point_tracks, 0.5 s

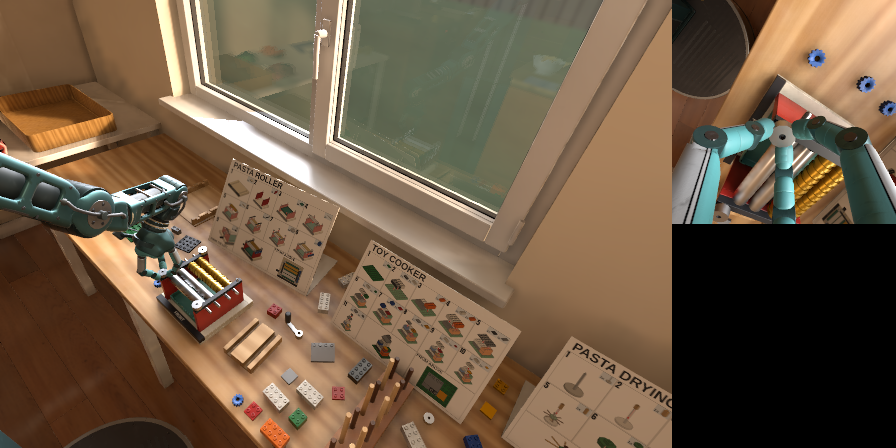R -472 130 1000, -10 76 64, 58 -48 66, 17, tips 0 -19 152, 14 8 151, -13 8 152. Base. Camera 918, 10 -76 -64
0: (152.8, 238.3, 0.922)
1: (156.4, 274.2, 0.987)
2: (168.6, 266.5, 1.012)
3: (0.000, -0.019, 0.152)
4: (0.014, 0.008, 0.151)
5: (-0.013, 0.008, 0.152)
base: (0.000, 0.000, 0.000)

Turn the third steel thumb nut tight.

0: (151.7, 238.2, 0.921)
1: (157.7, 272.3, 0.992)
2: (165.3, 267.8, 1.006)
3: (0.000, 0.010, 0.134)
4: (-0.012, -0.012, 0.130)
5: (0.015, -0.014, 0.127)
